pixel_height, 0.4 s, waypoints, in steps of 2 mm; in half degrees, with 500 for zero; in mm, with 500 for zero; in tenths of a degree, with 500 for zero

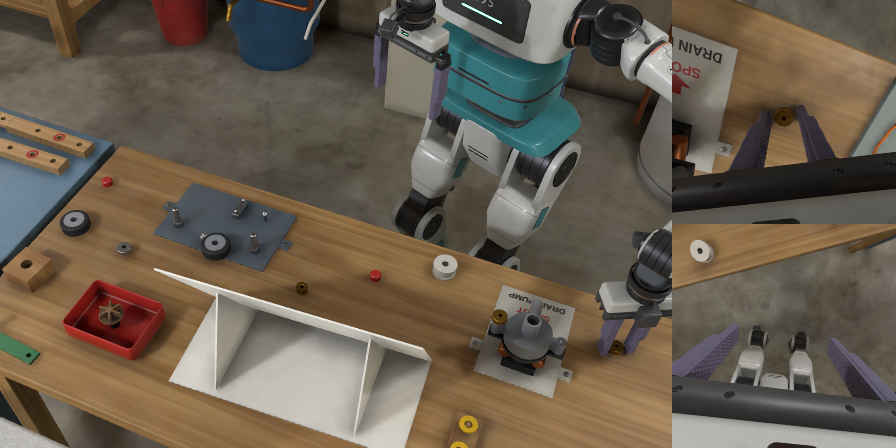R 144 909 1155, 0 100 0, -71 0 71, 128. L 509 1136 734, 0 100 1, 100 0 7, 38. Base. Camera 2002, 0 74 67, 100 -1 0

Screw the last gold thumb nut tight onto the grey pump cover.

R406095546 L616344434500500500462 B500500500
